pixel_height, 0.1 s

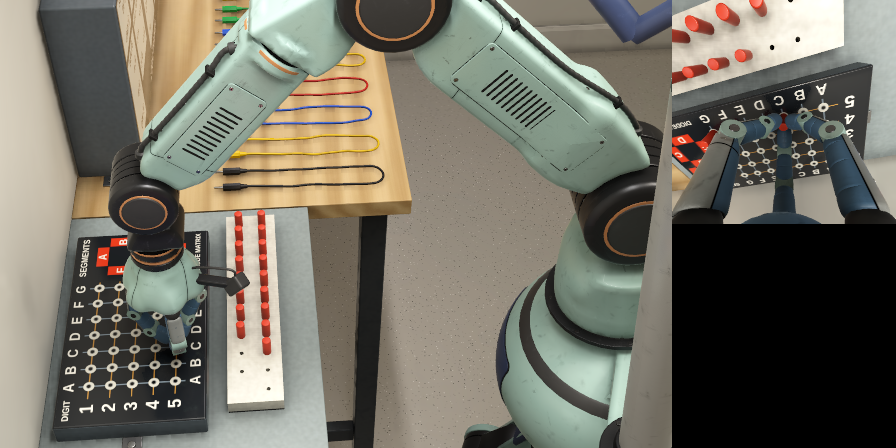R -194 982 760, 1 100 0, -65 1 -76, 5, tips 0 -11 146, 9 5 145, -8 5 145. Base. Camera 1036, 0 72 70, 100 -1 0

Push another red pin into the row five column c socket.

R173334054500500500497t500499501i501501500m499501500
